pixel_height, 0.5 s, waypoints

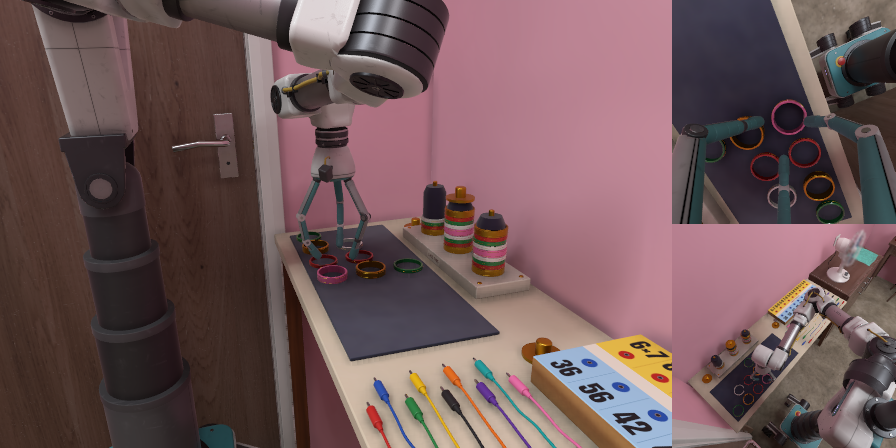R -12 356 889, 0 100 0, -78 0 62, 63, tips 0 -38 200, 33 19 200, -33 19 199. Base. Camera 416, -1 32 95, 100 4 0

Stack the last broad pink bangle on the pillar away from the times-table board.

R330258045500502500501t500500500i500500500m500500500 B500500500
